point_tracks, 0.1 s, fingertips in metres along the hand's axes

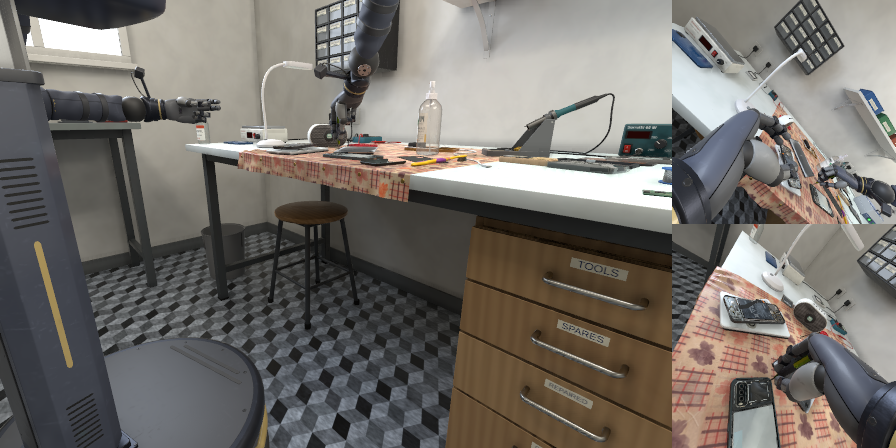R 9 -252 971, -4 90 43, -33 -42 85, 3, tips 15 38 123, 24 56 125, 6 56 123, -10 43 56, -22 42 51. L -383 -368 1047, 97 7 -23, -24 29 -93, 35, tips 15 -22 124, 24 -72 125, 6 -72 125, -10 -40 66, -22 -39 59. Base. Camera 856, 0 -96 -29
0: (340.2, 89.9, 0.920)
1: (339.6, 135.6, 0.961)
2: (336.9, 134.1, 0.981)
3 thumb: (0.015, 0.038, 0.123)
4 index: (0.024, 0.056, 0.125)
5 middle: (0.006, 0.056, 0.123)
6 ring: (-0.010, 0.043, 0.056)
7 little: (-0.022, 0.042, 0.051)
10: (177.0, 104.2, 1.075)
11: (205.3, 103.3, 1.022)
12: (215.7, 104.0, 1.072)
13 thumb: (0.015, -0.022, 0.124)
14 index: (0.024, -0.072, 0.125)
15 middle: (0.006, -0.072, 0.125)
16 ring: (-0.010, -0.040, 0.066)
17 little: (-0.022, -0.039, 0.059)
base: (0.000, 0.000, 0.000)

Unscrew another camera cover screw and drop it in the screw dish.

0: (341.7, 93.8, 0.923)
1: (340.5, 139.2, 0.965)
2: (337.1, 137.8, 0.981)
3 thumb: (0.018, 0.055, 0.117)
4 index: (0.022, 0.047, 0.121)
5 middle: (0.005, 0.050, 0.121)
6 ring: (-0.010, 0.044, 0.056)
7 little: (-0.021, 0.041, 0.051)
10: (177.6, 104.5, 1.077)
11: (205.9, 103.7, 1.023)
12: (216.2, 104.4, 1.074)
13 thumb: (0.016, -0.022, 0.124)
14 index: (0.024, -0.071, 0.125)
17 little: (-0.021, -0.039, 0.059)
base: (0.000, 0.000, 0.001)
